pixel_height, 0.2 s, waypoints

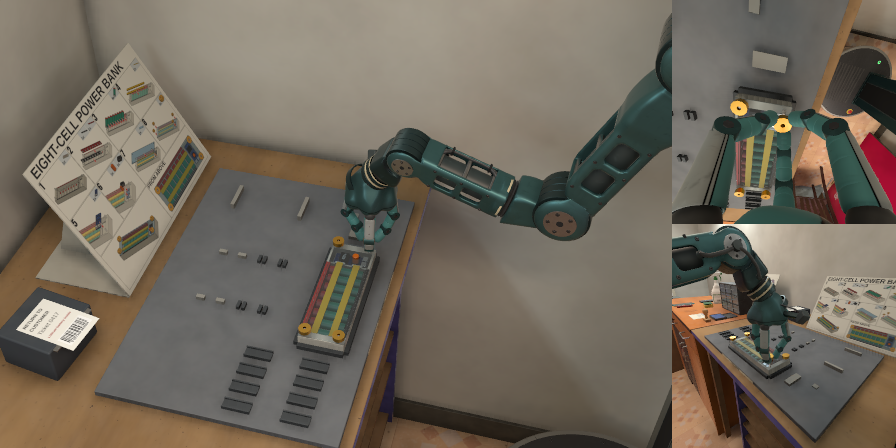R 60 1191 1231, 0 100 0, 83 0 -56, 15, tips 0 -17 152, 13 7 152, -14 8 152. Base. Camera 1267, 0 68 73, 100 0 0

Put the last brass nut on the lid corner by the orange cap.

R369238073500500500485t500512494i488488492m510493495 B500500500
